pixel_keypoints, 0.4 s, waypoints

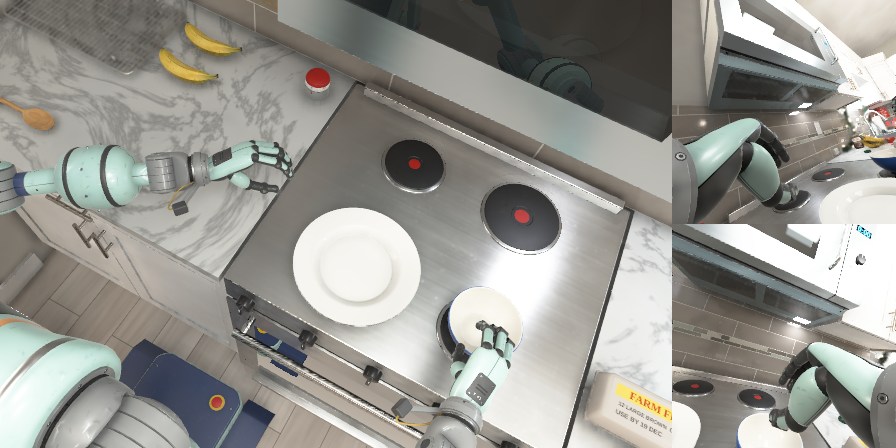R 229 195 920, 12 -28 95, 65 -70 -28, 36, tips 15 21 124, 21 72 125, 4 72 125, -12 73 122. L -110 -87 1068, 76 33 56, -62 63 48, 32, tips 15 -24 124, 21 -70 125, 4 -70 125, -12 -71 122. Camera 1079, 10 -47 -88

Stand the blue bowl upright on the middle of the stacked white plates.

R630707576623692566642653569t500500500i500500500m500500500r500499500 L424438542460472554476458555t500500500i500500500m500500500r500500500
